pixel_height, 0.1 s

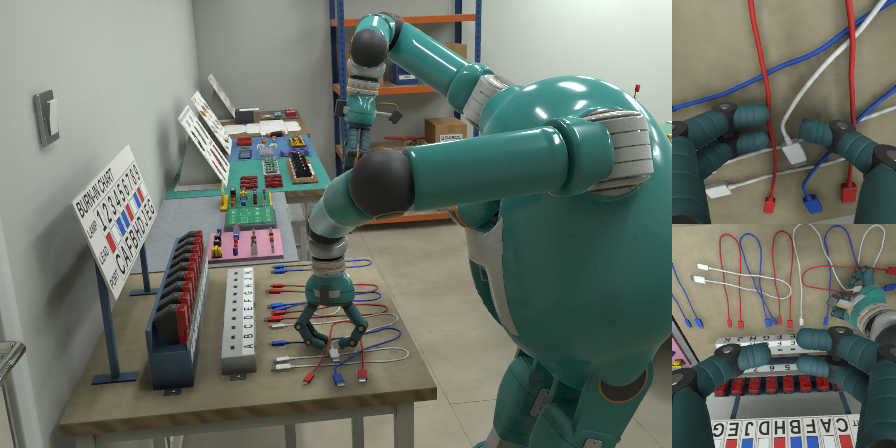R 17 288 1326, -18 98 -3, 12 -1 -99, 19, tips 0 -19 130, 12 17 131, -12 17 131. L -29 581 1156, 0 100 -1, 97 -1 -25, 22, tips 0 20 130, 12 -19 131, -12 -19 131. Base. Camera 587, -1 29 96, 100 4 0

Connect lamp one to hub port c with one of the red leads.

R349170298500499500499t500500500i500500500m500500500 L332345008500500500501t500501500i500500500m500500500 B500500500
